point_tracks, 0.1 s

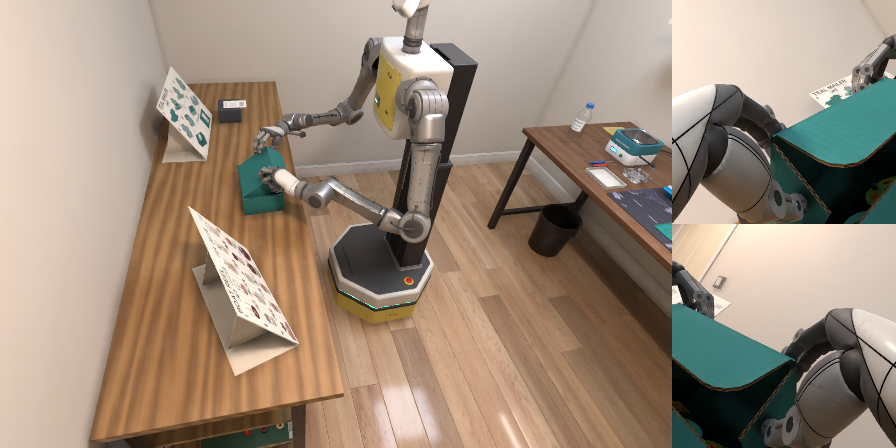R -302 -287 1564, -40 91 -10, -35 -26 -90, 46, tips 14 20 134, 26 82 135, 7 82 135, -11 43 71. L -250 -155 1431, -70 14 70, 55 73 40, 45, tips 14 -21 134, 26 -82 136, 7 -82 136, -11 -43 71. Base. Camera 1022, 6 -72 -69
0: (273.6, 127.2, 1.576)
1: (265.4, 156.4, 1.593)
2: (257.0, 149.6, 1.534)
3: (0.014, 0.020, 0.134)
4: (0.026, 0.082, 0.135)
5: (0.007, 0.082, 0.135)
6: (-0.011, 0.043, 0.071)
10: (287.7, 174.2, 1.347)
11: (273.6, 188.3, 1.444)
12: (262.8, 174.8, 1.418)
13: (0.014, -0.021, 0.134)
14: (0.026, -0.082, 0.136)
15: (0.007, -0.082, 0.136)
16: (-0.011, -0.043, 0.071)
base: (0.000, 0.000, 0.000)

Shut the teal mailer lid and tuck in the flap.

0: (271.1, 120.0, 1.566)
1: (264.1, 150.0, 1.592)
2: (254.1, 142.8, 1.526)
3: (0.013, 0.015, 0.134)
4: (0.026, 0.085, 0.135)
5: (0.007, 0.085, 0.135)
6: (-0.010, 0.043, 0.071)
10: (288.7, 174.6, 1.345)
11: (274.4, 189.5, 1.441)
12: (263.8, 175.7, 1.417)
13: (0.014, -0.020, 0.134)
14: (0.025, -0.082, 0.136)
